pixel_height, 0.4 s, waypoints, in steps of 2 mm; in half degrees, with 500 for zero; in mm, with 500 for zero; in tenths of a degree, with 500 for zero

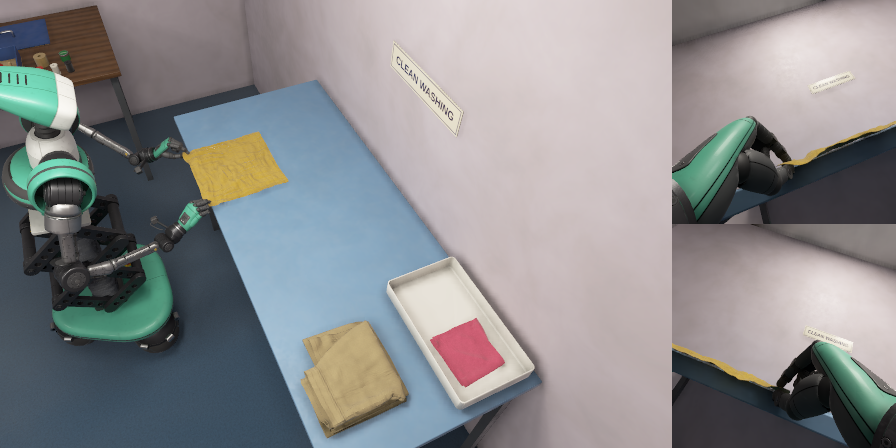R -470 1511 1330, 60 35 72, 34 -93 16, 0, tips 15 37 124, 16 55 125, 6 44 74, -10 40 66, -21 39 60. L -605 1512 1617, 94 34 0, -34 93 -16, 0, tips 15 -40 123, 17 -54 123, 7 -45 63, -10 -42 56, -22 -42 51. Base. Camera 2320, 2 77 63, 100 -2 0

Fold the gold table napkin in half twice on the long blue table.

R207203405t501514495i503486494m500500499r500500499l500500499 Lt503476489i505523489m500500500r500498499l501501500 B500500500
